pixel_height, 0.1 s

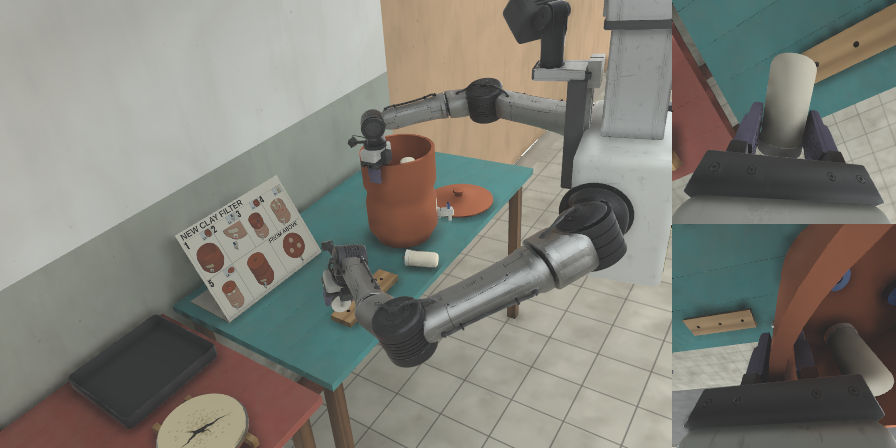R 20 811 1611, 0 100 0, 60 0 80, 23. L -123 925 1185, -28 88 38, 94 17 29, 50. Base. Camera 1086, -7 51 86, 99 14 0

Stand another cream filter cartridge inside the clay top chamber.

R378176274500500500500 L337294163501499501492 B500500500
